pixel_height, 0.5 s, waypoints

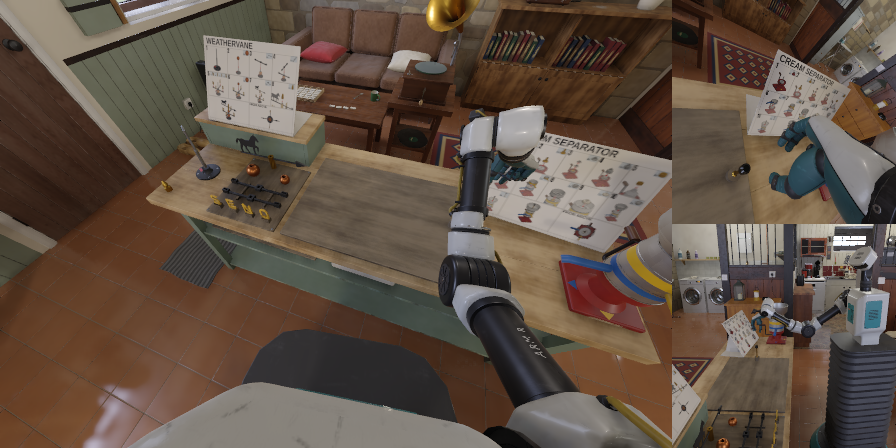R 431 439 469, 0 100 0, 87 0 49, 40, tips 15 19 124, 24 75 125, 6 74 125, -10 40 66, -21 39 60. Base. Camera 677, -1 80 60, 100 1 0

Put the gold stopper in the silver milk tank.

R472196165500498500499t500499500i500500500m500501500r500500500l500500500 B500500500
